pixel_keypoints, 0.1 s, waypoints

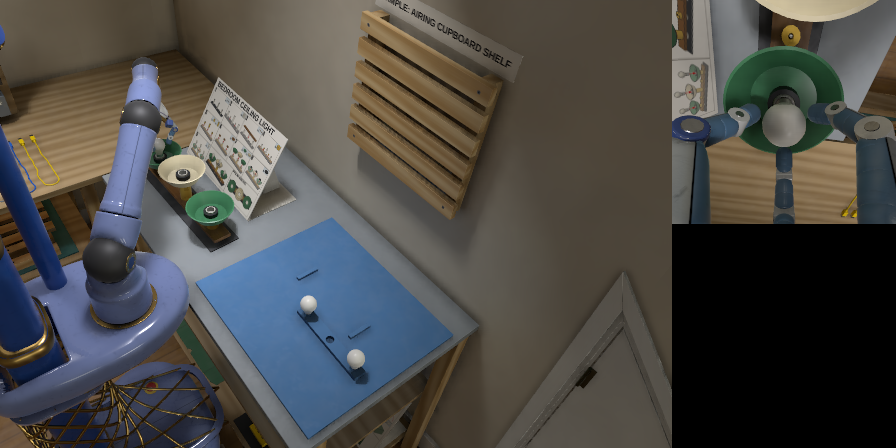R -577 -266 1694, -10 71 70, -95 15 -28, 51, tips 0 -33 146, 29 17 146, -29 17 146. Base. Camera 1200, 8 -71 -70

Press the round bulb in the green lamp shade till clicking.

R316328500332374499312378501t500505500i496497500m505497500 B500500500
